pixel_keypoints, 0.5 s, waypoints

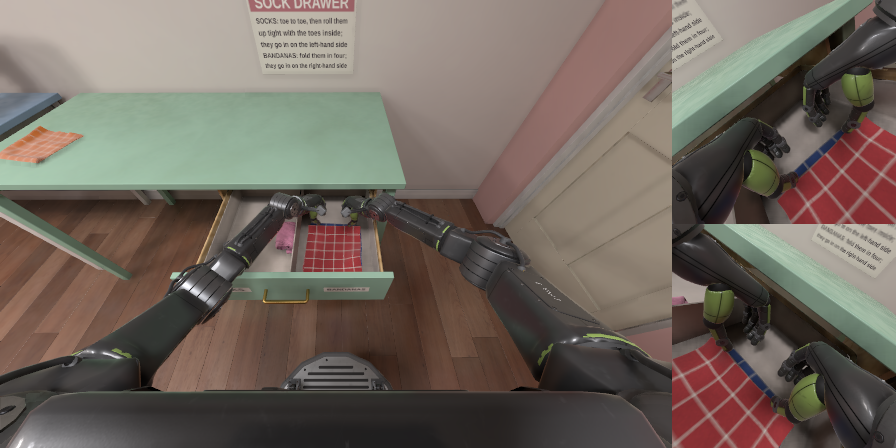R 44 -19 835, -22 57 80, -31 -81 49, 30, tips 14 24 124, 21 69 125, 4 69 125, -13 69 122, -27 71 109. L -59 -26 834, 21 56 80, -31 82 -49, 30, tips 15 -24 125, 21 -69 126, 4 -69 125, -13 -69 121, -27 -71 109. Base. Head 0 52. Camera 695, 0 -61 -79

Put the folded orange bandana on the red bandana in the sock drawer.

R522452454515496455508476463t500500500i500500500m500500500r500500500 L472450454480489463484476457t500500500i500500500m500500500r500499500l500500500 B500500500 E501500
